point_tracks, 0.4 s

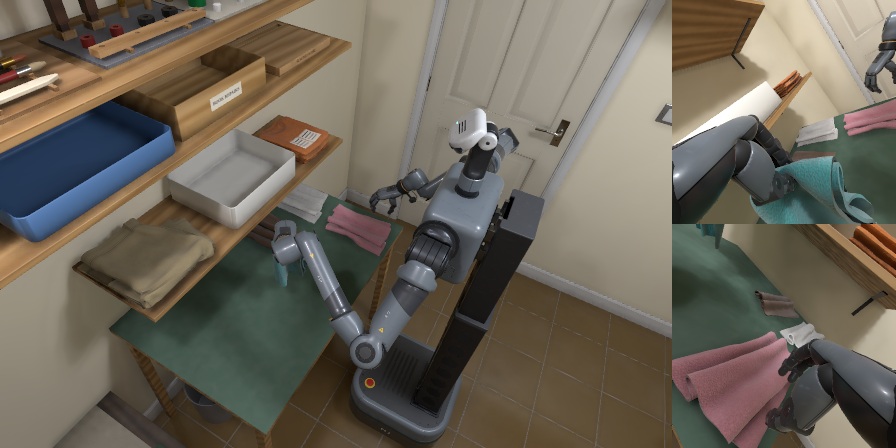R 201 -61 1848, -12 68 72, -98 -19 2, 50, tips 17 13 124, 27 80 125, 6 80 125, -16 80 121. L -157 52 1423, -11 38 92, 11 92 -37, 6, tips 13 -27 123, 24 -49 124, 6 -51 126, -13 -49 121. Base. Camera 1365, 7 -70 -71
0: (386.7, 188.7, 1.762)
1: (388.9, 210.6, 1.848)
2: (373.1, 207.5, 1.849)
3: (0.017, 0.013, 0.124)
4: (0.027, 0.080, 0.125)
5: (0.006, 0.080, 0.125)
6: (-0.016, 0.080, 0.121)
10: (288.6, 225.1, 1.312)
11: (288.5, 242.1, 1.418)
12: (288.0, 234.8, 1.427)
13: (0.013, -0.027, 0.123)
14: (0.024, -0.049, 0.124)
15: (0.006, -0.051, 0.126)
16: (-0.013, -0.049, 0.121)
base: (0.000, 0.000, 0.000)

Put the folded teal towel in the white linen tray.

4: (0.026, 0.080, 0.125)
6: (-0.015, 0.080, 0.121)
10: (289.5, 224.1, 1.303)
11: (288.4, 238.9, 1.412)
12: (287.6, 233.2, 1.418)
13: (0.021, -0.062, 0.109)
14: (0.022, -0.029, 0.114)
15: (0.006, -0.037, 0.119)
16: (-0.012, -0.048, 0.120)
